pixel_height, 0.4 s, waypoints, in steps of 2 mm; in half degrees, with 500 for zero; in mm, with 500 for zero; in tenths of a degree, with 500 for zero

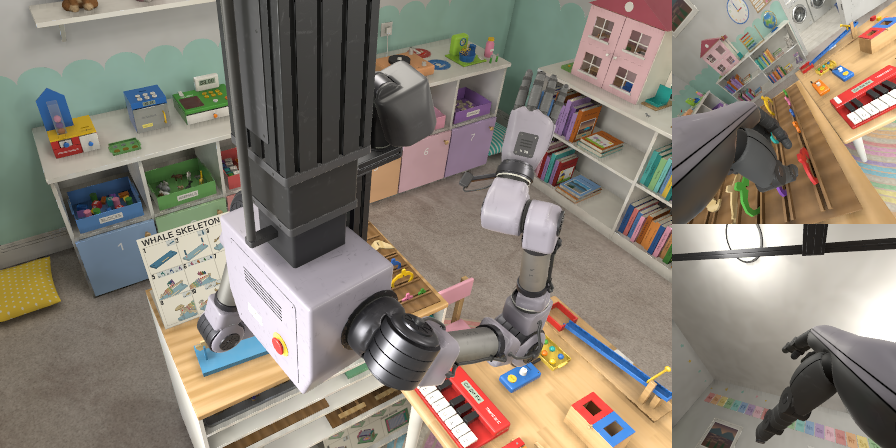R 366 479 936, 39 -4 92, 0 -100 -4, 96, tips 15 -12 123, 26 105 124, 5 106 125, -16 106 122, -40 102 103. L 55 1273 1156, 3 100 1, -81 3 -59, 13, tips 15 -27 124, 22 -66 126, 5 -44 74, -11 -40 66, -27 -38 60. Base. Camera 1388, 1 64 77, 100 -2 0

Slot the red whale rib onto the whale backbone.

Rt500500500i500500500r500500500 L348303050501484499501t500500500i500500499m500500500r500500500l500500500 B500500500
